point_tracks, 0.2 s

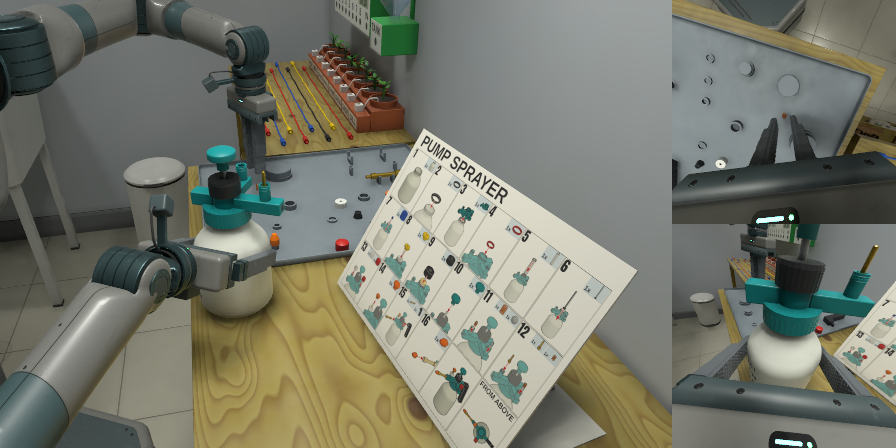R -165 43 905, 28 -9 96, 95 16 -27, 117. L -177 -131 1249, 0 86 51, -61 -40 68, 23. Base. Camera 593, 0 -86 -51
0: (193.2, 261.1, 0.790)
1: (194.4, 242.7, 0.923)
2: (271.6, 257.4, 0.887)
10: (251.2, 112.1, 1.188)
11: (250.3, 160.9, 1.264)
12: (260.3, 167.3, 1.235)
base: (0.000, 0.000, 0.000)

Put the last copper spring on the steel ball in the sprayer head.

0: (193.4, 261.2, 0.790)
1: (197.1, 243.1, 0.922)
2: (268.7, 256.9, 0.888)
10: (251.1, 113.0, 1.190)
11: (250.3, 161.6, 1.266)
12: (260.3, 168.1, 1.237)
